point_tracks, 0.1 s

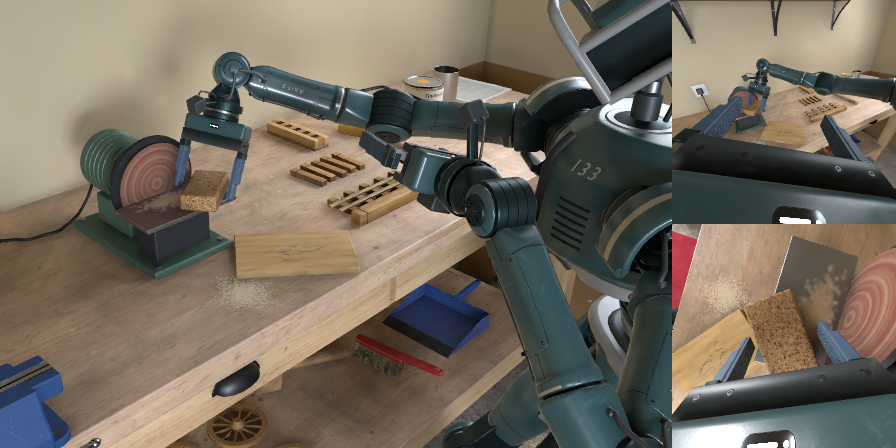R -232 -67 1346, -23 97 5, -96 -24 14, 88. L 93 -97 987, -40 -38 83, 87 13 48, 110. Camera 711, 3 -88 -47
0: (219.2, 119.1, 1.339)
1: (232.7, 192.3, 1.338)
2: (175.8, 178.2, 1.354)
10: (455.4, 179.3, 0.888)
11: (445.8, 157.1, 1.019)
12: (363.6, 139.6, 0.956)

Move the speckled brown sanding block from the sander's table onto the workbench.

0: (219.6, 118.9, 1.340)
1: (223.6, 189.8, 1.340)
2: (184.6, 180.0, 1.351)
10: (455.5, 179.3, 0.888)
11: (445.8, 157.1, 1.019)
12: (363.7, 139.6, 0.956)
